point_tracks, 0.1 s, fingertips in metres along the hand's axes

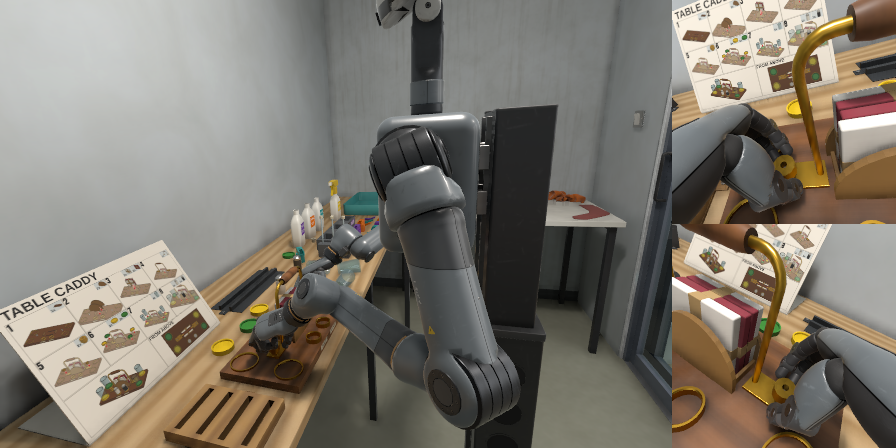R -78 231 1029, -5 100 -6, -99 -4 10, 30, tips 16 24 123, 26 71 124, 6 70 124, -13 40 63. L -148 292 820, -1 81 59, 100 -2 4, 29, tips 18 -24 124, 26 -69 124, 6 -70 124, -13 -41 61. Base. Camera 545, -6 -96 -27
0: (311.3, 259.2, 1.037)
1: (317.5, 299.2, 1.026)
2: (301.3, 298.2, 1.031)
3 thumb: (0.016, 0.024, 0.123)
4 index: (0.026, 0.071, 0.124)
5 middle: (0.006, 0.070, 0.124)
6 ring: (-0.013, 0.040, 0.063)
10: (269.2, 310.5, 0.750)
11: (284.5, 342.6, 0.821)
12: (264.0, 343.2, 0.819)
13 thumb: (0.018, -0.024, 0.124)
14 index: (0.026, -0.069, 0.124)
15 middle: (0.006, -0.070, 0.124)
16 ring: (-0.013, -0.041, 0.061)
base: (0.000, 0.000, 0.000)

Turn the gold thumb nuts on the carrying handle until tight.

0: (306.9, 258.6, 1.042)
1: (316.9, 297.2, 1.036)
2: (301.7, 298.6, 1.027)
3 thumb: (0.017, 0.027, 0.123)
4 index: (0.026, 0.068, 0.124)
5 middle: (0.006, 0.068, 0.124)
6 ring: (-0.013, 0.040, 0.066)
10: (275.5, 308.8, 0.756)
11: (283.8, 340.9, 0.830)
12: (264.9, 345.3, 0.813)
13 thumb: (0.017, -0.027, 0.124)
14 index: (0.026, -0.067, 0.124)
15 middle: (0.006, -0.071, 0.124)
16 ring: (-0.013, -0.040, 0.067)
